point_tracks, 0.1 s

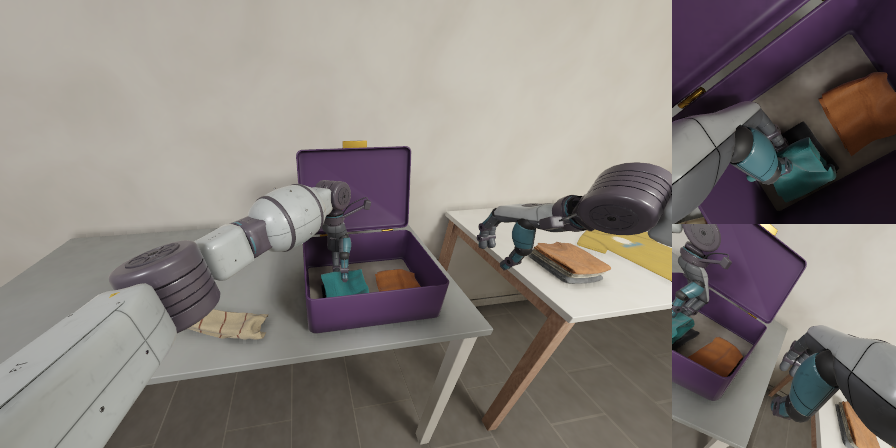R 388 68 586, -2 79 62, -14 -61 78, 50, tips 21 23 153, 30 93 154, 6 93 154. L 25 160 742, 11 94 -31, 9 -32 -94, 0, tips 22 -48 153, 29 -67 154, 6 -65 153. Base. Head -8 30. Camera 1381, 0 -87 -50
0: (519.7, 210.3, 0.512)
1: (505.2, 261.5, 0.559)
2: (486.3, 241.3, 0.613)
3: (0.021, 0.023, 0.153)
4: (0.030, 0.093, 0.154)
5: (0.006, 0.093, 0.154)
10: (338.5, 237.6, 0.779)
11: (343.5, 274.9, 0.733)
12: (342.7, 275.7, 0.752)
13: (0.022, -0.048, 0.153)
14: (0.029, -0.067, 0.154)
15: (0.006, -0.065, 0.153)
base: (0.000, 0.000, 0.000)
head: (-0.138, 0.524)

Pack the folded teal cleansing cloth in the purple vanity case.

0: (519.9, 210.4, 0.512)
1: (505.4, 261.7, 0.559)
2: (486.4, 241.3, 0.613)
10: (338.3, 239.0, 0.790)
11: (343.1, 275.9, 0.744)
12: (342.4, 276.6, 0.762)
13: (0.024, -0.071, 0.143)
14: (0.029, -0.052, 0.147)
15: (0.006, -0.060, 0.151)
head: (-0.140, 0.524)
